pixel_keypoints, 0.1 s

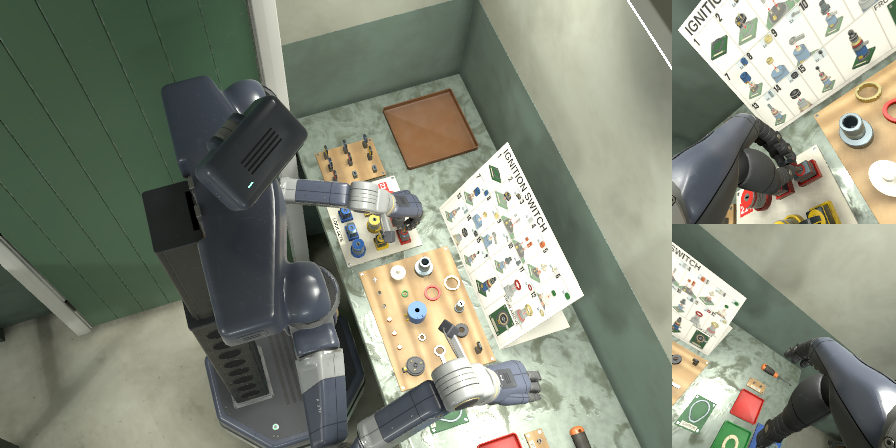R 301 302 1396, 2 44 90, 96 -27 11, 96, tips 15 -12 123, 21 106 124, 4 106 125, -13 107 122, -28 104 102. L 182 3 1944, 3 43 90, -94 32 -12, 1, tips 15 -38 124, 23 -53 126, 6 -54 125, -10 -43 56, -22 -42 50. Base. Camera 1838, -2 -44 -90

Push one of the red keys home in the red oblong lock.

R671715500630753500688726500 L571471502566503502570500502t501490496i499507497m500505498r500500500l501501500 B500500500
